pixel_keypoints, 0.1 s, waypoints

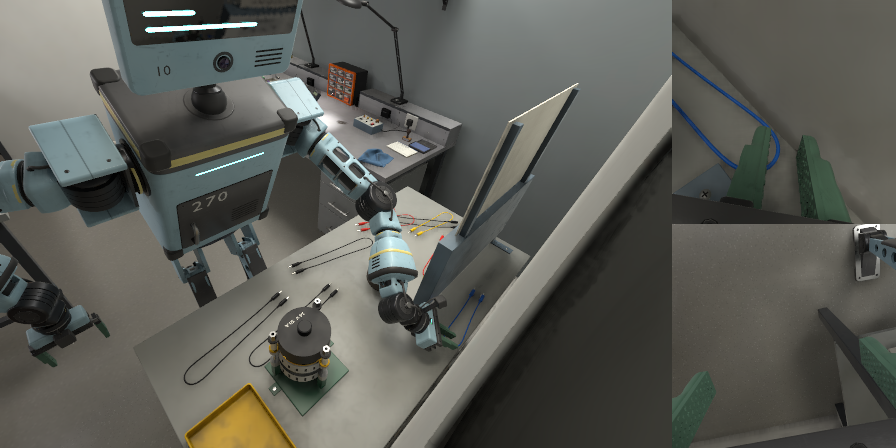R -684 328 823, -8 73 67, 72 -43 55, 110. L 320 322 853, 80 51 32, -11 65 -76, 22. Base. Camera 1563, 9 -75 -66

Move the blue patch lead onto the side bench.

R221646500 L582645507614684504610659511 B500500500
